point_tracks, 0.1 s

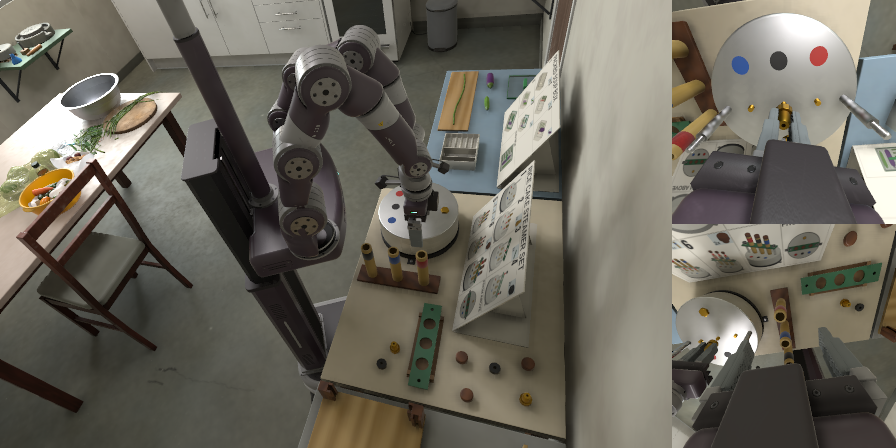R 211 5 1055, 21 64 74, -28 76 -58, 94. L 246 -87 1297, 20 64 74, 55 -70 45, 18. Base. Camera 1116, -21 -64 -74
0: (416.4, 191.8, 0.966)
1: (423.1, 208.1, 1.088)
2: (415.5, 243.2, 1.022)
10: (412.6, 165.9, 1.208)
11: (418.0, 190.7, 1.305)
12: (412.3, 198.9, 1.288)
base: (0.000, 0.000, 0.000)

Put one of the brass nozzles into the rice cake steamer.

0: (416.4, 191.8, 0.967)
1: (423.2, 208.1, 1.089)
2: (415.5, 243.2, 1.022)
10: (413.1, 166.8, 1.210)
11: (417.1, 193.4, 1.304)
12: (414.1, 197.8, 1.295)
